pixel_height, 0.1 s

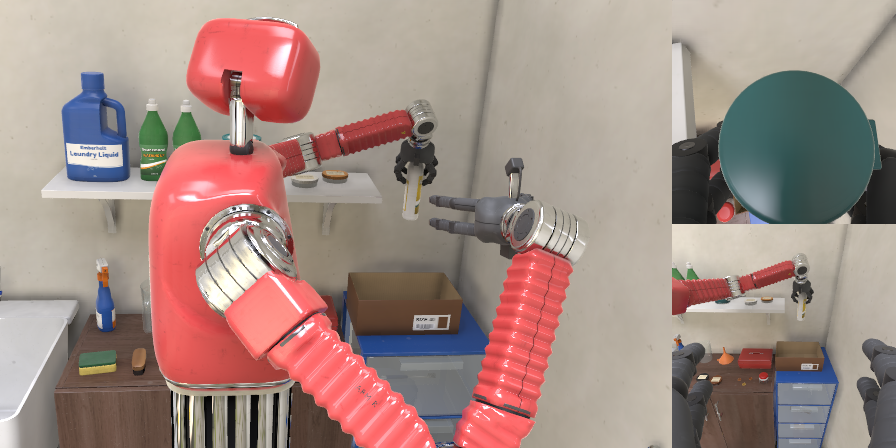R 253 316 966, -13 20 97, 99 -4 14, 126, tips 18 -74 147, 18 74 147, -18 74 147, -18 -74 147. L 255 479 1749, 8 81 58, 99 0 -13, 35, tips 18 27 146, 18 -24 146, -18 -26 146, -18 28 146. Camera 933, 2 34 94, 100 -6 0

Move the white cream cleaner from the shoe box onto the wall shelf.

R479210618500500500500 L412152521500513499486t500480493i500534485m500534485r500463484
